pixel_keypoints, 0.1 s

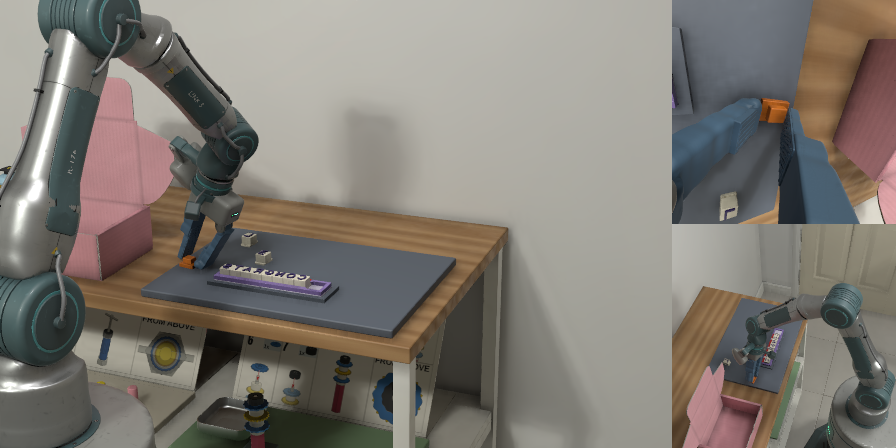R -257 49 1934, -34 78 52, -77 -55 32, 25. Base. Camera 739, -2 -94 -34

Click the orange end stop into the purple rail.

R372459500360548501347533499 B500500500
